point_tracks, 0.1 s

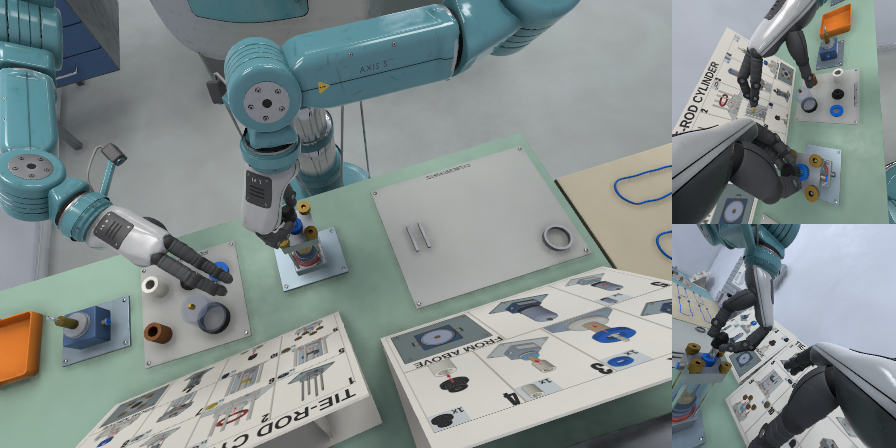R -187 58 512, 54 46 70, 67 27 -69, 96, tips 15 -12 123, 21 106 124, 4 106 125. L -73 -16 537, 24 12 96, 34 -94 4, 16, tips 16 -30 124, 24 -60 125, 6 -63 125. Base. Camera 669, -10 -43 -90
0: (119.9, 225.8, 0.428)
1: (186.1, 250.8, 0.552)
2: (220.4, 280.2, 0.472)
3: (0.015, -0.012, 0.123)
4: (0.021, 0.106, 0.124)
5: (0.004, 0.106, 0.125)
10: (246.7, 196.8, 0.421)
11: (289.4, 200.7, 0.538)
12: (281.0, 223.9, 0.536)
13: (0.016, -0.030, 0.124)
14: (0.024, -0.060, 0.125)
15: (0.006, -0.063, 0.125)
base: (0.000, 0.000, 0.000)

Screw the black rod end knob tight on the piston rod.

0: (119.4, 226.2, 0.427)
1: (185.7, 251.1, 0.552)
2: (220.0, 280.5, 0.472)
10: (234.2, 189.8, 0.429)
11: (289.2, 207.2, 0.537)
12: (279.4, 217.7, 0.539)
13: (0.018, -0.054, 0.115)
14: (0.022, -0.050, 0.121)
15: (0.006, -0.050, 0.120)
